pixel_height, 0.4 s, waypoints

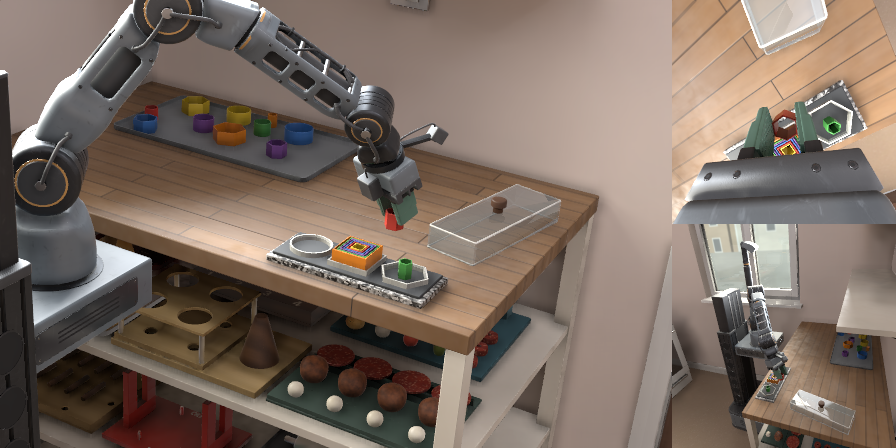R 150 724 1629, 33 91 26, 61 0 -79, 28. Base. Camera 827, 3 42 91, 100 -7 0

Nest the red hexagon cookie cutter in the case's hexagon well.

R410231095499512500495 B500500500
